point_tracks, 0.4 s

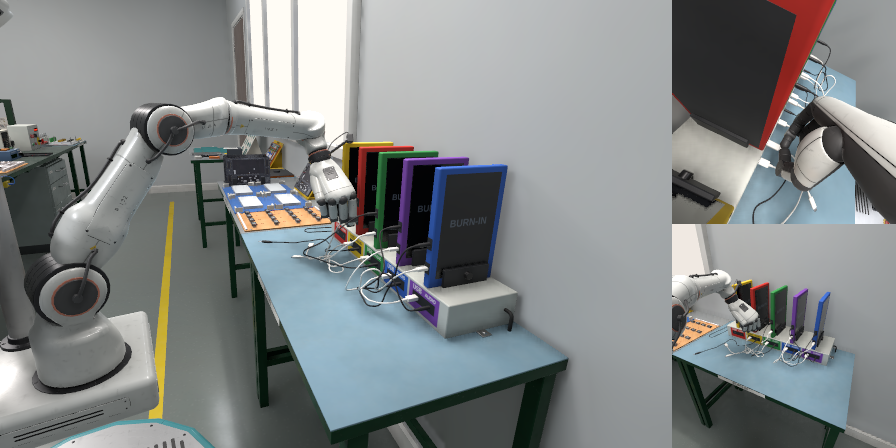R 29 -1 1113, 13 82 55, 37 48 -80, 0, tips 22 58 155, 26 76 158, 10 64 89, -14 61 80, -31 59 72. Base. Camera 452, 2 -95 -30
0: (339.7, 186.9, 1.046)
1: (343.5, 220.9, 1.121)
2: (346.1, 224.2, 1.105)
3: (0.022, 0.058, 0.155)
4: (0.026, 0.076, 0.158)
5: (0.010, 0.064, 0.089)
6: (-0.014, 0.061, 0.080)
7: (-0.031, 0.059, 0.072)
base: (0.000, 0.000, 0.000)

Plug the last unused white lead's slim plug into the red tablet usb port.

0: (344.0, 184.3, 1.046)
1: (348.2, 218.3, 1.121)
2: (351.0, 221.4, 1.105)
3: (0.029, 0.083, 0.138)
4: (0.032, 0.050, 0.140)
5: (0.009, 0.064, 0.089)
6: (-0.015, 0.061, 0.080)
